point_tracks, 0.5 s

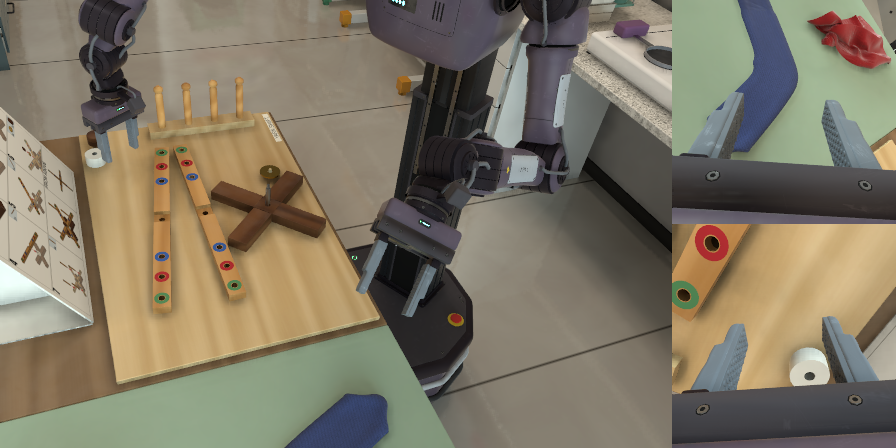R -443 -154 1310, -8 74 66, -59 50 -63, 57. L 68 97 855, -43 88 -19, -88 -45 -13, 60. Base. Camera 1674, 9 -75 -66
0: (110.2, 96.8, 1.230)
1: (134.1, 140.0, 1.334)
2: (103.8, 156.1, 1.286)
10: (421.8, 216.1, 0.878)
11: (359.9, 282.0, 0.850)
12: (411.9, 308.1, 0.860)
base: (0.000, 0.000, 0.000)

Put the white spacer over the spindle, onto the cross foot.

0: (79.5, 88.7, 1.244)
1: (105.8, 132.5, 1.348)
2: (73.8, 147.4, 1.300)
10: (421.7, 216.2, 0.878)
11: (359.8, 282.2, 0.850)
12: (411.8, 308.2, 0.860)
